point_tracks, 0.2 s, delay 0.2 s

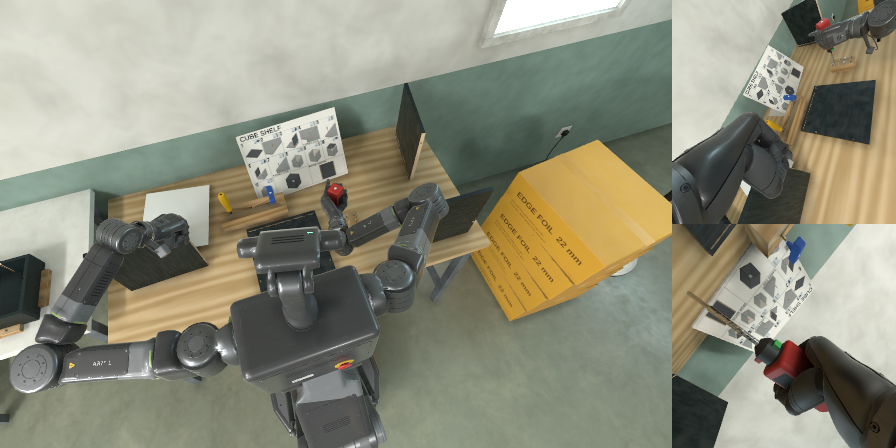R 19 -121 1267, 48 -77 42, -88 -40 27, 0, tips 16 33 121, 22 53 123, 5 44 119, -12 48 120, -27 92 108. L -443 52 1037, 2 51 86, -44 78 -45, 0, tips 21 -44 80, 17 -48 125, 6 -44 74, -10 -40 67, -22 -39 59. Base. Camera 2033, -2 -51 -86
0: (323.6, 214.6, 1.217)
1: (342.6, 190.3, 1.265)
2: (337.7, 188.2, 1.270)
3: (0.016, 0.033, 0.121)
4: (0.022, 0.053, 0.123)
5: (0.005, 0.044, 0.119)
6: (-0.012, 0.048, 0.120)
7: (-0.027, 0.092, 0.108)
10: (166.5, 219.4, 0.934)
11: (181.9, 243.4, 1.033)
12: (186.2, 238.0, 1.042)
13: (0.021, -0.044, 0.080)
14: (0.017, -0.048, 0.125)
15: (0.006, -0.044, 0.074)
16: (-0.010, -0.040, 0.067)
17: (-0.022, -0.039, 0.059)
base: (0.000, 0.000, 0.000)

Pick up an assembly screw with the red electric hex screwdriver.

0: (339.1, 200.5, 1.262)
1: (362.5, 181.0, 1.300)
2: (358.3, 178.2, 1.307)
3: (0.016, 0.062, 0.109)
4: (0.019, 0.034, 0.115)
6: (-0.011, 0.043, 0.117)
7: (-0.025, 0.093, 0.107)
10: (166.6, 219.4, 0.934)
11: (182.0, 243.4, 1.032)
12: (186.3, 238.0, 1.041)
14: (0.018, -0.048, 0.124)
16: (-0.009, -0.040, 0.066)
